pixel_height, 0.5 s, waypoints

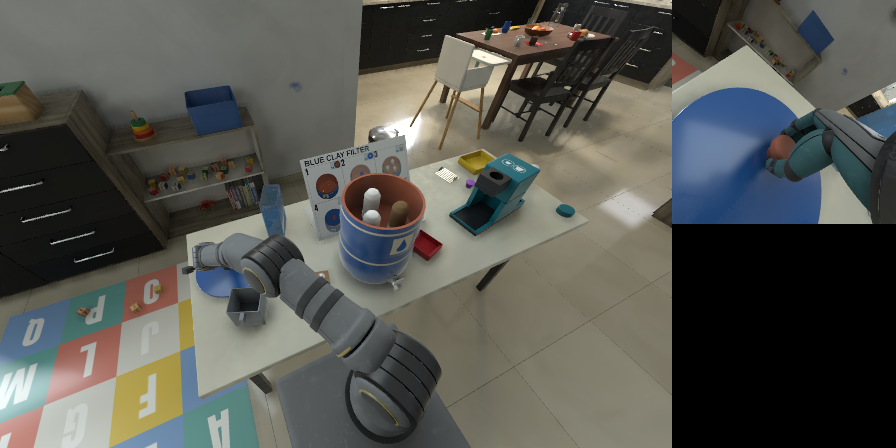R -360 748 495, 0 100 0, -15 0 99, 20, tips 13 22 104, 18 56 105, 4 54 105. Base. Head -25 48. Camera 779, 0 74 67, 100 0 0

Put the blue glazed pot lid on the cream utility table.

R228262031499502500505t500497500i500503500m500504500 B500500500
